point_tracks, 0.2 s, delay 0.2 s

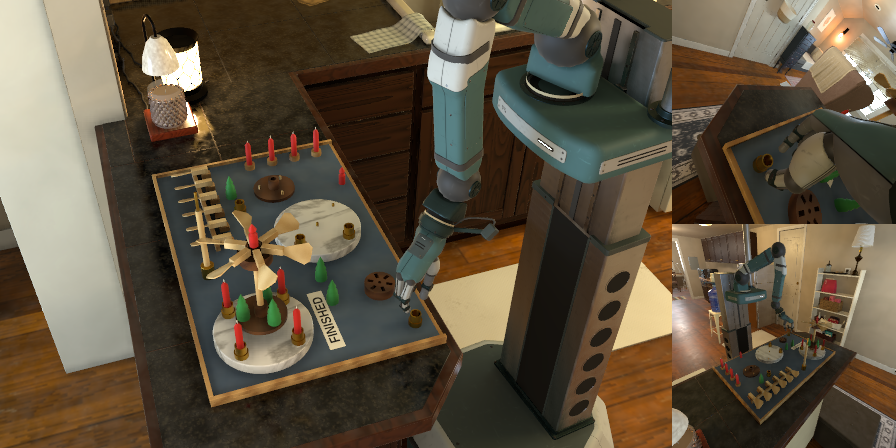R 145 140 1421, 1 76 65, -72 45 -52, 18, tips 15 23 124, 16 70 126, 6 43 74. Base. Camera 2008, -1 -76 -65
0: (418.1, 250.8, 1.344)
1: (421.1, 294.0, 1.431)
2: (407.2, 304.5, 1.411)
3: (0.015, 0.023, 0.124)
4: (0.016, 0.070, 0.126)
5: (0.006, 0.043, 0.074)
base: (0.000, 0.000, 0.000)

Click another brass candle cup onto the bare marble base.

0: (420.3, 255.7, 1.343)
1: (423.2, 298.5, 1.431)
2: (409.3, 309.3, 1.410)
4: (0.015, 0.070, 0.125)
5: (0.006, 0.043, 0.073)
